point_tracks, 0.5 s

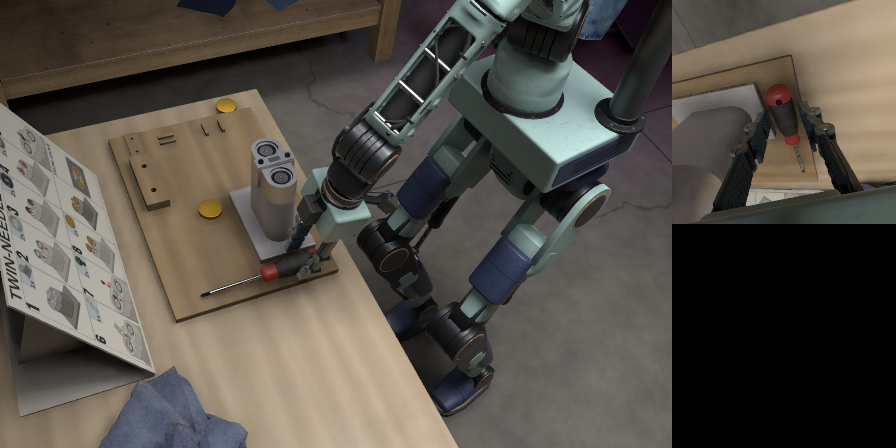R -55 51 1248, -35 53 77, 39 83 -39, 42. Camera 1851, 9 -63 -77
0: (326.4, 214.2, 1.156)
1: (293.6, 238.2, 1.260)
2: (308.1, 270.8, 1.236)

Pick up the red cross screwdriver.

0: (324.2, 217.1, 1.162)
1: (291.7, 240.8, 1.267)
2: (306.1, 273.3, 1.242)
